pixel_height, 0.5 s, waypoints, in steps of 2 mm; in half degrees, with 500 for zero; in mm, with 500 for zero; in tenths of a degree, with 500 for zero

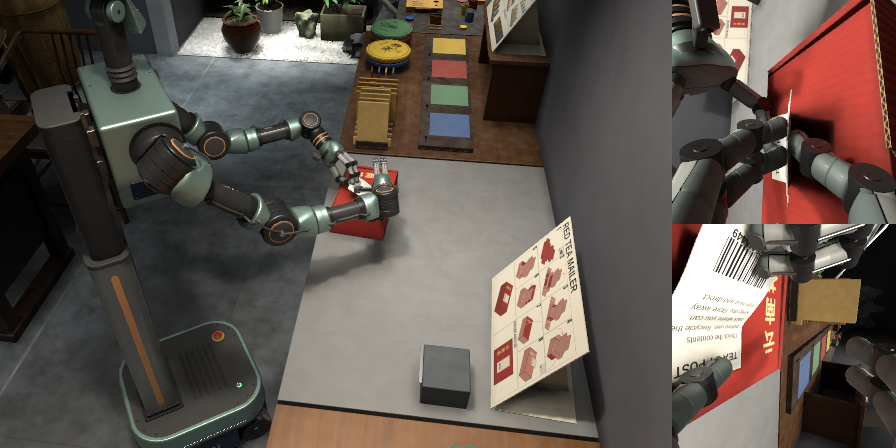R 122 1119 1458, -1 38 93, -3 -92 38, 83, tips 0 -47 145, 12 53 147, -12 54 146. L 40 1132 1467, 58 43 -69, -48 87 14, 0, tips 0 9 146, 12 -4 145, -12 -3 144. Base. Camera 2054, -1 67 75, 100 1 0

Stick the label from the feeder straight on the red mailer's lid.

R378180465500500500513t500486499i500500500m500500500 L351184453514500547501t500491496i500507497m500509495 B500500500
